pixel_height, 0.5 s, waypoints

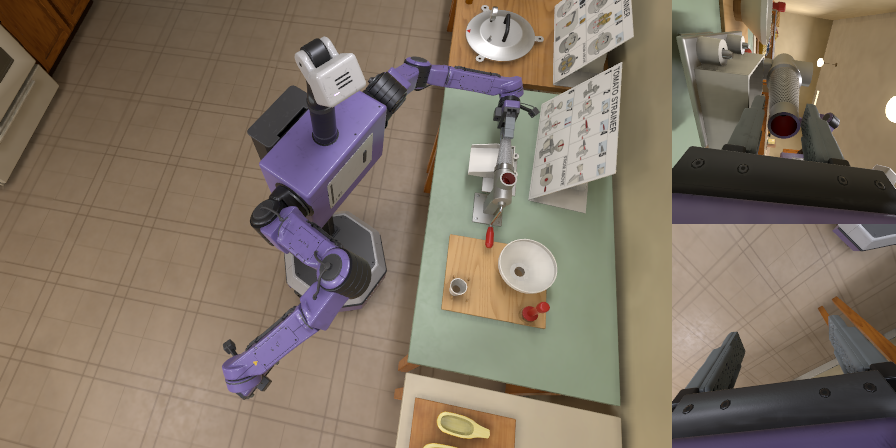R -263 1210 50, 0 100 0, 61 0 79, 94. L 499 1208 778, -21 0 -98, -5 -100 1, 42. Base. Camera 1378, -5 93 38, 100 5 0

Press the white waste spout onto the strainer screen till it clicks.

R261375168 L511119222516498511500 B500500500
